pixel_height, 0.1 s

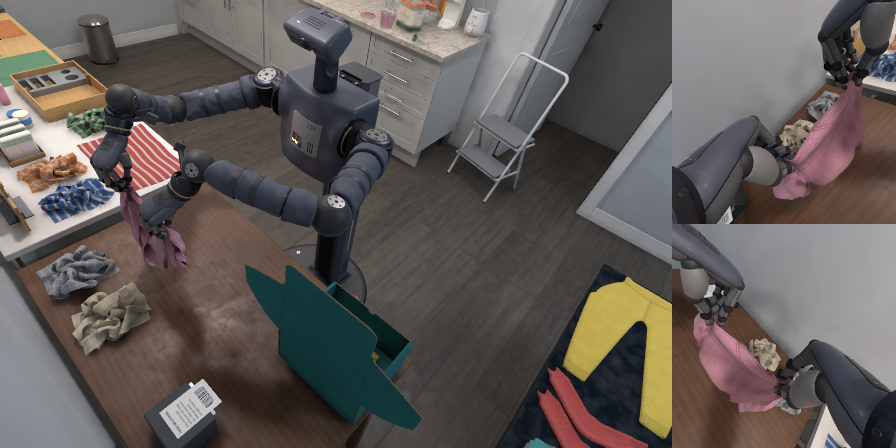R -478 741 811, 13 99 -5, -38 0 -93, 0, tips 15 39 124, 22 51 126, 8 52 126, -13 47 121, -28 49 109. L -355 761 698, -7 99 12, 89 1 46, 0, tips 15 -35 125, 22 -49 125, 3 -47 125, -13 -47 121, -28 -49 109. Base. Camera 1057, 8 71 70, 99 -11 0

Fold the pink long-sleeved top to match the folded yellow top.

R124185317500500500500t506541476i496474487m496486492r500500500l500500500 L161225296500500500500t507457475i496525487m502512493r500500500l500500500
